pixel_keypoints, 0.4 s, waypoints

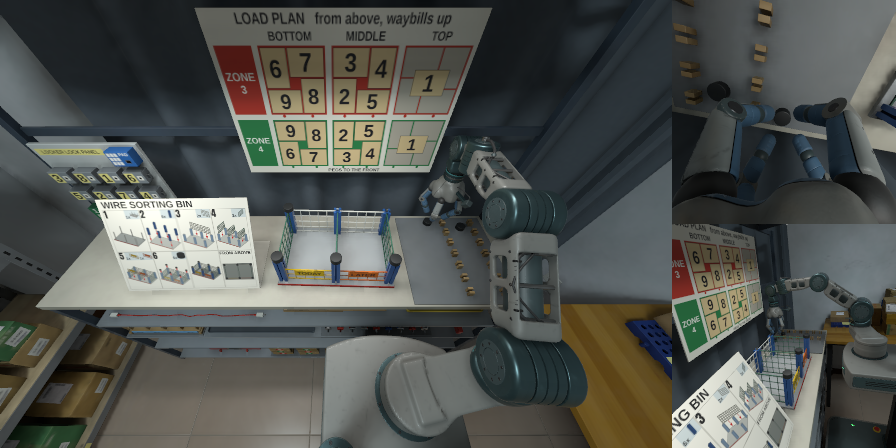R 370 -43 831, 0 65 76, -84 -41 35, 42, tips 0 -30 157, 30 0 157, 0 31 157, -30 0 157. Base. Camera 1555, 0 -65 -76

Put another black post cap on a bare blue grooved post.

R602456571600495562583484565t500500500i499500500m500499500r500500500 B500500500
